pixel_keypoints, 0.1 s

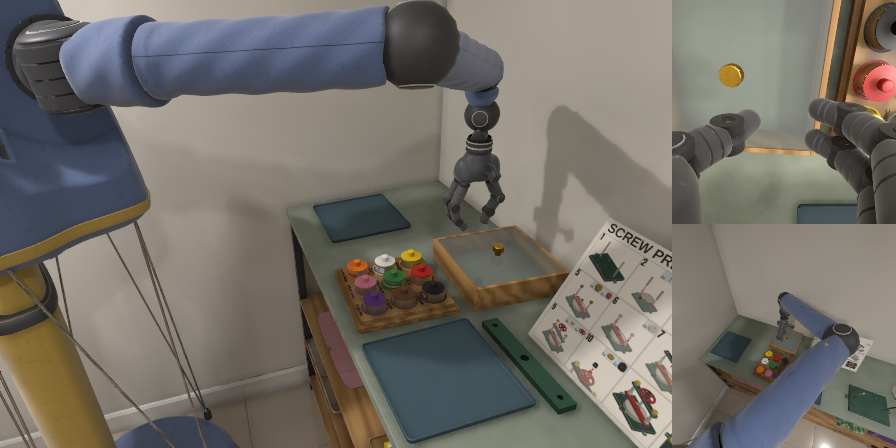R 342 -14 1207, 5 88 48, -97 15 -17, 40, tips 0 -32 177, 15 31 178, -15 31 178. Camera 749, -6 -88 -47

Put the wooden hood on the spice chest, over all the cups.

R658426494663490493643495495t500500500i500500500m500500500
